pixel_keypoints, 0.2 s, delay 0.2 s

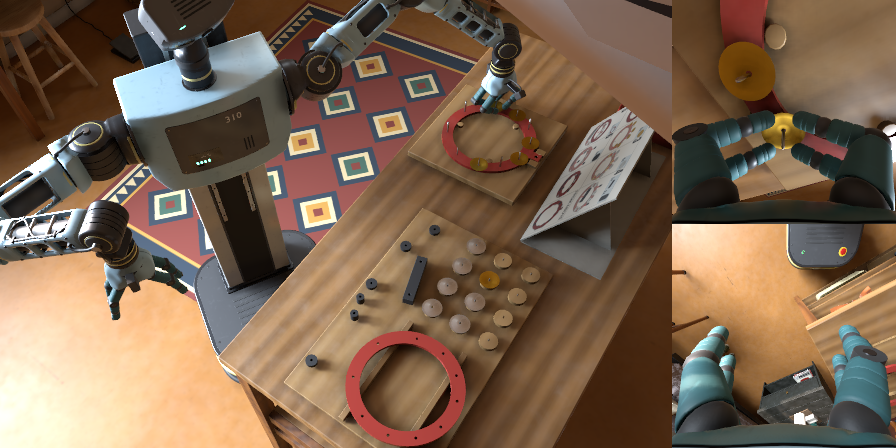R -362 133 1211, 7 58 81, 92 -36 18, 112, tips 19 -66 131, 19 66 131, -19 66 131, -19 -66 131. L 425 -306 1690, 8 58 81, -88 42 -21, 14, tips 19 15 109, 19 -16 109, -19 -16 109, -19 15 109. Base. Camera 1248, -7 -58 -81

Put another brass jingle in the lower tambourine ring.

R290552500t500500500r500500500 L663276500649333499664322501t500509500i500492500m500494500r500508500 B500500500
